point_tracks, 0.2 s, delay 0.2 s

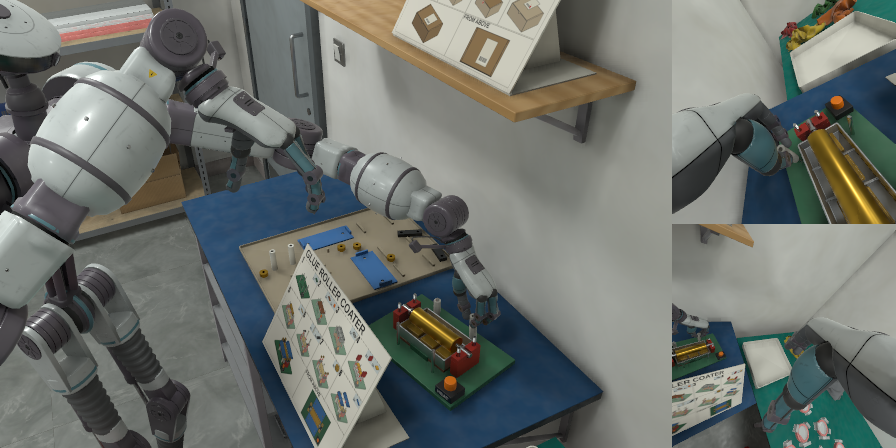R -96 -54 939, 6 83 56, 92 17 -34, 119, tips 21 -14 152, 30 130 154, 6 130 155. L 323 220 1446, 7 82 57, -60 -42 68, 8, tips 21 -44 153, 30 -72 155, 6 -72 154. Base. Camera 1118, -6 -83 -56
0: (262.7, 116.3, 0.872)
1: (233.5, 181.7, 0.963)
2: (313.6, 194.9, 0.915)
3: (0.021, -0.014, 0.152)
4: (0.030, 0.130, 0.154)
5: (0.006, 0.130, 0.155)
10: (474.0, 276.7, 1.378)
11: (466.5, 312.4, 1.456)
12: (475.4, 318.6, 1.437)
13: (0.021, -0.044, 0.153)
14: (0.030, -0.072, 0.155)
15: (0.006, -0.072, 0.154)
base: (0.000, 0.000, 0.000)

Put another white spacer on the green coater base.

0: (262.6, 116.2, 0.872)
1: (233.3, 181.6, 0.963)
2: (313.5, 194.9, 0.915)
10: (473.2, 286.4, 1.394)
11: (467.1, 322.1, 1.470)
12: (473.4, 326.5, 1.456)
13: (0.022, -0.048, 0.152)
14: (0.030, -0.068, 0.154)
